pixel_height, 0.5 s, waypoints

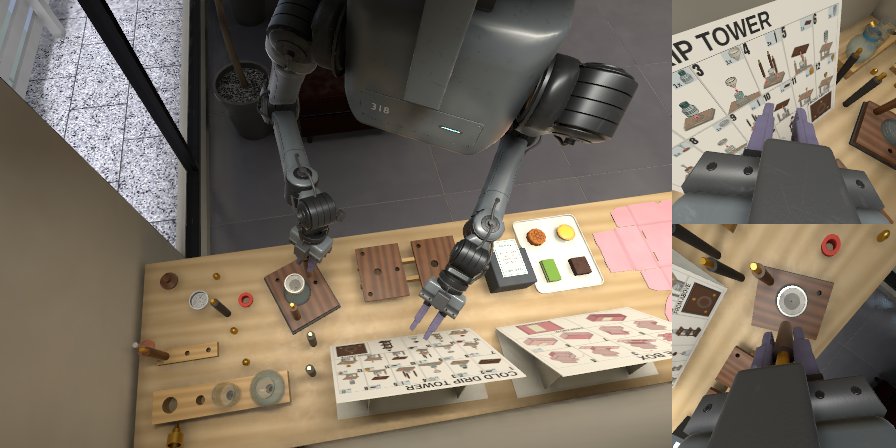R -72 928 329, -16 96 -21, -80 0 60, 24. L 209 937 163, -46 59 -66, -80 5 60, 26. Base. Camera 1164, 0 90 43, 100 0 0

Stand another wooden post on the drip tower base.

R312269150500500499485 L420328227 B500499500
